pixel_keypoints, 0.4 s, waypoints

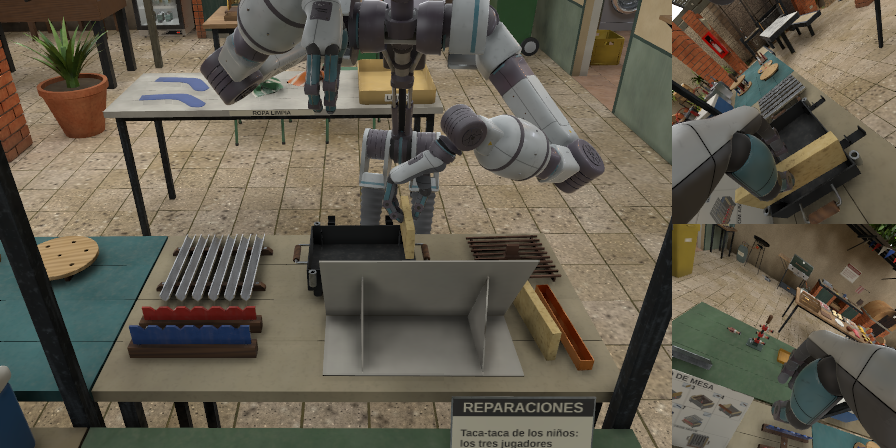R -13 -225 1012, 2 85 52, -19 52 -83, 30, tips 21 33 153, 30 83 155, 6 83 154. L 175 -28 1399, 1 90 44, 100 0 -4, 14, tips 21 -40 153, 29 -74 155, 6 -75 154. Base. Camera 892, -2 -85 -52

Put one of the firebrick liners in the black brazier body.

R490207500495304498489317503t500500500i500500500m500499500 L573417503574485503567485502t503470489i500520492m500511495 B500500500
